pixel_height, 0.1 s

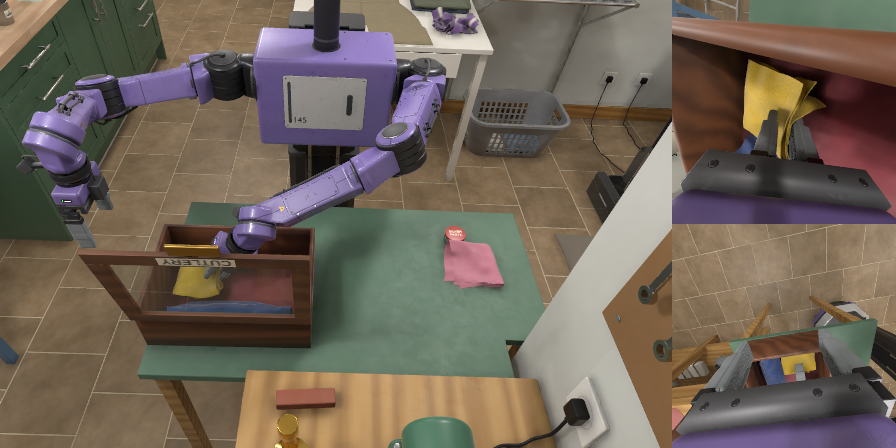R -451 707 640, 0 100 0, 0 0 100, 92. L -247 892 657, -55 84 0, 84 55 1, 20. Base. Camera 931, 3 73 68, 100 -4 0

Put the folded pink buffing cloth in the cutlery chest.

R095222224 L217272040500500500506 B500500500
